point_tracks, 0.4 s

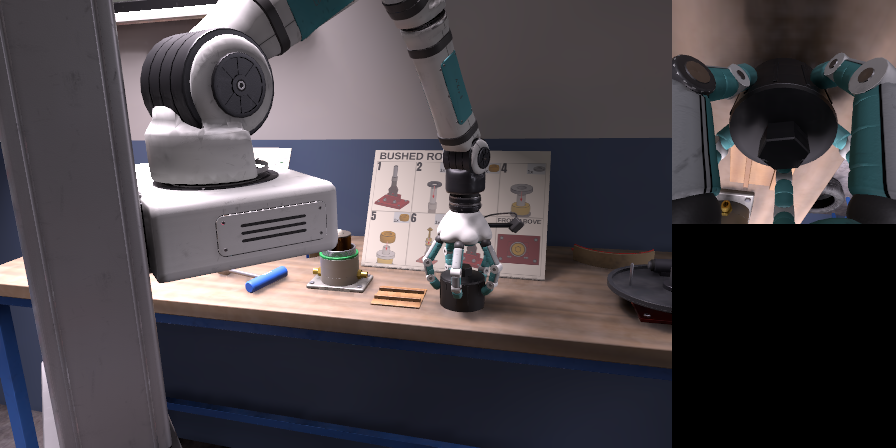R 252 116 1088, 4 97 26, -86 16 -48, 81, tips 0 -48 146, 46 -15 146, 28 39 146, -29 40 146, -47 -15 146. Camera 1268, -4 -97 -26
0: (463.3, 223.2, 1.057)
1: (480.6, 276.3, 1.112)
2: (442.2, 287.0, 1.064)
3: (0.000, -0.048, 0.146)
4: (0.046, -0.015, 0.146)
5: (0.028, 0.039, 0.146)
6: (-0.029, 0.040, 0.146)
7: (-0.047, -0.015, 0.146)

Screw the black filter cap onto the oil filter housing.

0: (461.9, 198.3, 1.047)
1: (475.8, 253.7, 1.100)
2: (444.5, 262.6, 1.054)
3: (0.000, -0.033, 0.143)
4: (0.027, -0.008, 0.141)
5: (0.017, 0.023, 0.141)
6: (-0.017, 0.023, 0.142)
7: (-0.028, -0.009, 0.141)
